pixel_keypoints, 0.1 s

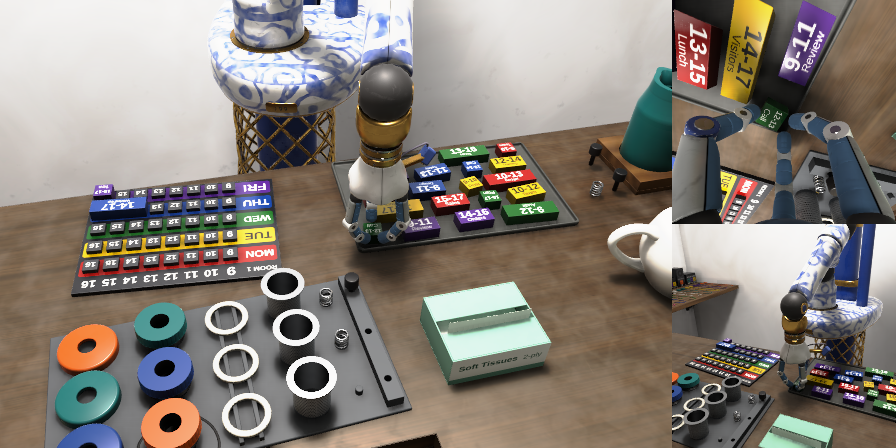R 60 12 1001, -2 73 69, 6 69 -73, 31, tips 0 -39 147, 13 8 146, -14 8 146. Base. Camera 706, 1 -75 -66

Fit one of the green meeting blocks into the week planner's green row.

R542427506t500500500i500500500m500500500 B500500500
